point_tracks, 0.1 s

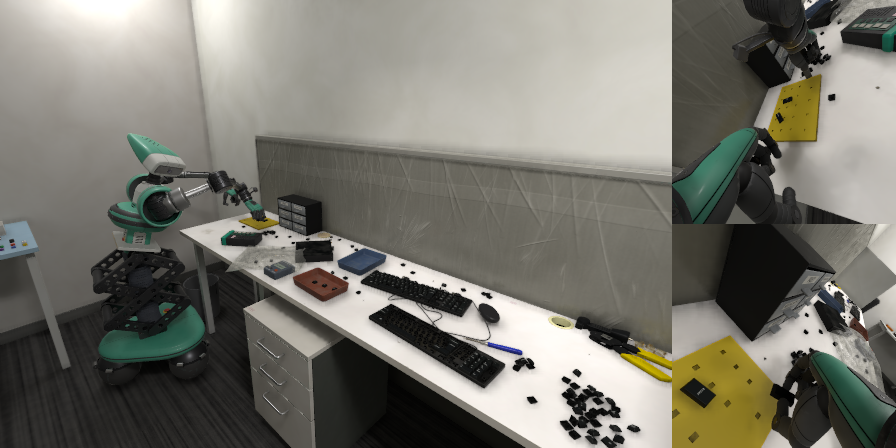R -461 -14 2078, 2 94 33, 86 15 -49, 3, tips 18 33 106, 19 59 108, 6 44 65, -9 41 58, -21 40 53. L -672 -113 2249, 1 95 32, -99 -4 16, 27, tips 17 -18 107, 17 -75 108, 6 -43 74, -10 -40 66, -21 -39 59. Base. Camera 702, -1 -94 -33
0: (255.9, 201.3, 2.038)
1: (256.3, 220.4, 2.083)
2: (259.3, 221.0, 2.072)
3: (0.018, 0.033, 0.106)
4: (0.019, 0.059, 0.108)
5: (0.006, 0.044, 0.065)
6: (-0.009, 0.041, 0.058)
7: (-0.021, 0.040, 0.053)
10: (229.0, 187.3, 2.212)
11: (227.6, 205.4, 2.253)
12: (234.4, 205.6, 2.246)
13: (0.017, -0.018, 0.107)
14: (0.017, -0.075, 0.108)
15: (0.006, -0.043, 0.074)
16: (-0.010, -0.040, 0.066)
17: (-0.021, -0.039, 0.059)
base: (0.000, 0.000, 0.000)

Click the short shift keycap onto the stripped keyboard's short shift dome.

0: (255.3, 200.3, 2.013)
1: (255.6, 219.8, 2.054)
2: (258.8, 220.0, 2.051)
3: (0.018, 0.036, 0.105)
4: (0.019, 0.056, 0.106)
5: (0.007, 0.044, 0.064)
6: (-0.010, 0.042, 0.057)
7: (-0.021, 0.041, 0.052)
10: (237.9, 189.0, 2.203)
11: (236.4, 207.1, 2.244)
12: (243.3, 207.3, 2.237)
13: (0.016, -0.018, 0.107)
16: (-0.010, -0.041, 0.065)
